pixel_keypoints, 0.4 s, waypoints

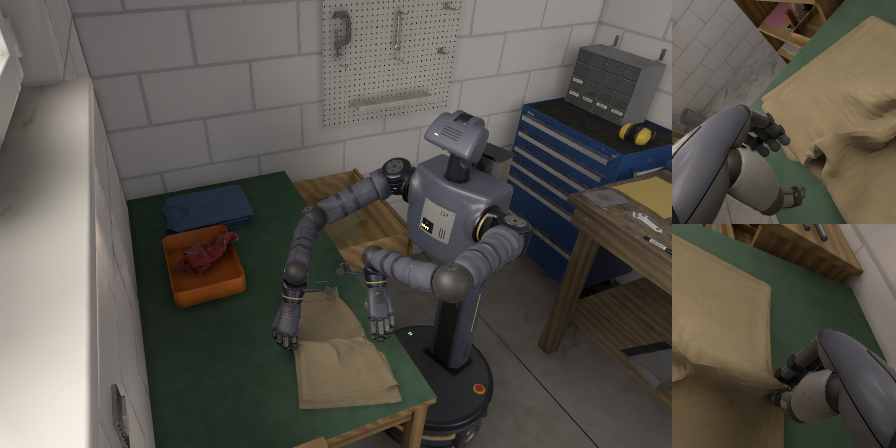R -128 362 1446, 0 81 58, -24 57 -79, 0, tips 13 37 124, 22 51 126, 4 52 127, -12 47 121, -28 49 109. L 112 318 1453, 0 82 58, -14 -57 81, 48, tips 15 -15 124, 21 -78 125, 4 -79 125, -13 -79 122, -28 -81 109. Base. Camera 1333, 1 -82 -58

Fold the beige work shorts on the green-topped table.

R456625487459665487457673487t506533484i496480491m500486492r500500500l500500500 L540611495537642494538664498t500500500i500499500m500500500r500500500l500500500 B500500500
